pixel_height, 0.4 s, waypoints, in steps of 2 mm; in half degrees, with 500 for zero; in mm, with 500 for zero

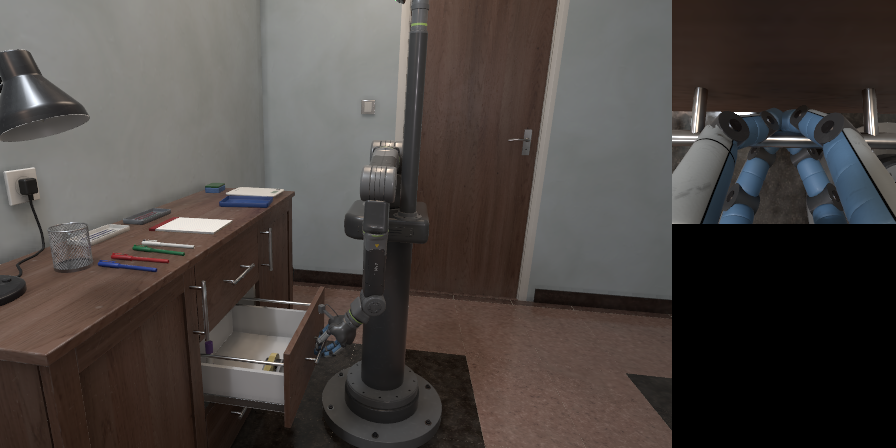R -39 748 1206, -64 76 9, 65 48 60, 0, tips 0 -10 148, 6 -2 146, 1 5 146, -6 -2 146. Camera 1164, 0 26 97, 100 -2 0

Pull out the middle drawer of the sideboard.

R334352207500499499500t500530479i465502471m499466471r535502470
